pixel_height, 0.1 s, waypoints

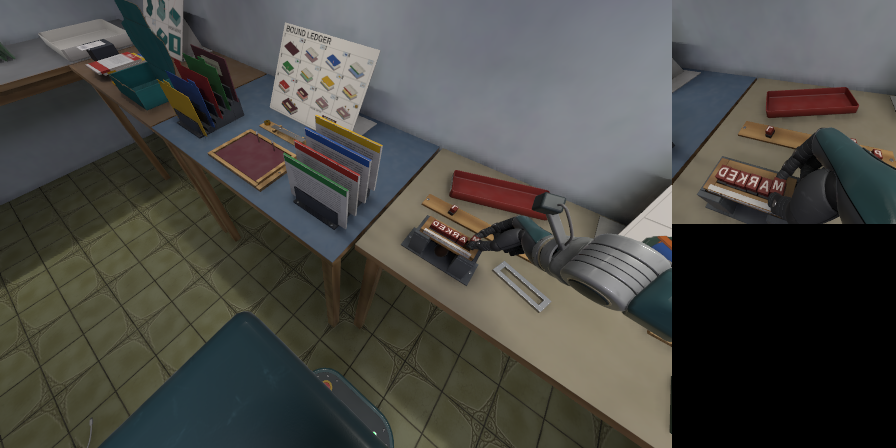R 298 441 281, -50 81 31, 64 11 76, 6, tips 15 31 124, 16 59 125, 6 45 63, -10 42 56, -22 42 51. Base. Camera 561, 0 81 59, 100 0 0

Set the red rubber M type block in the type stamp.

R476239115498501501494t502516495i503484494m500500500r500500500l501499500 B500499500
